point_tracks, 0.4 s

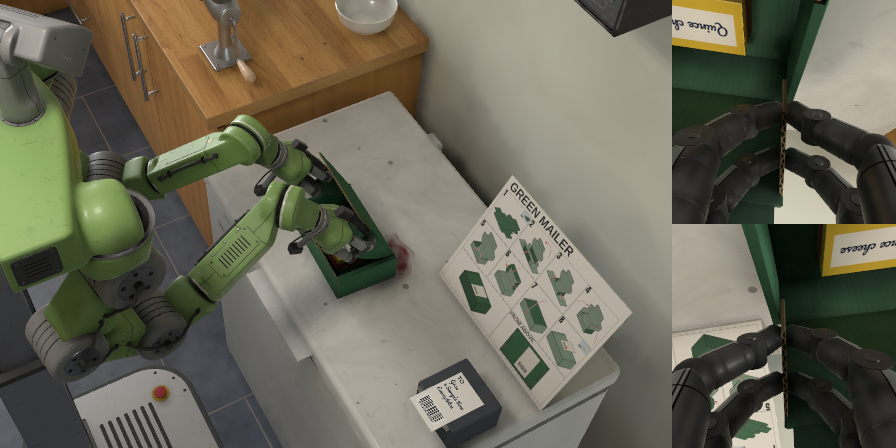R 51 36 1848, 57 27 78, -35 -78 53, 0, tips 19 -6 146, 18 6 146, -18 7 146, -18 -6 146. L -34 -96 1951, 54 24 80, -53 -64 55, 0, tips 19 6 146, 18 -6 145, -18 -7 146, -18 5 145. Base. Camera 1623, 2 -62 -79
0: (325.5, 225.2, 1.755)
1: (362.5, 245.5, 1.843)
2: (358.8, 237.5, 1.853)
3: (0.019, -0.006, 0.146)
4: (0.018, 0.006, 0.146)
5: (-0.018, 0.007, 0.146)
6: (-0.018, -0.006, 0.146)
10: (285.0, 159.9, 1.854)
11: (316.3, 173.9, 1.956)
12: (321.4, 179.8, 1.945)
13: (0.019, 0.006, 0.146)
14: (0.018, -0.006, 0.145)
15: (-0.018, -0.007, 0.146)
16: (-0.018, 0.005, 0.145)
base: (0.000, 0.000, 0.000)

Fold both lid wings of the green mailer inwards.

0: (320.7, 232.0, 1.760)
1: (360.5, 248.8, 1.846)
2: (356.4, 241.1, 1.856)
3: (0.019, 0.017, 0.132)
4: (0.018, -0.025, 0.124)
5: (-0.018, -0.025, 0.124)
6: (-0.018, 0.023, 0.127)
10: (279.4, 165.1, 1.861)
11: (314.0, 176.0, 1.960)
12: (318.7, 182.1, 1.949)
13: (0.019, -0.017, 0.133)
14: (0.018, 0.023, 0.127)
15: (-0.018, 0.027, 0.124)
16: (-0.018, -0.024, 0.126)
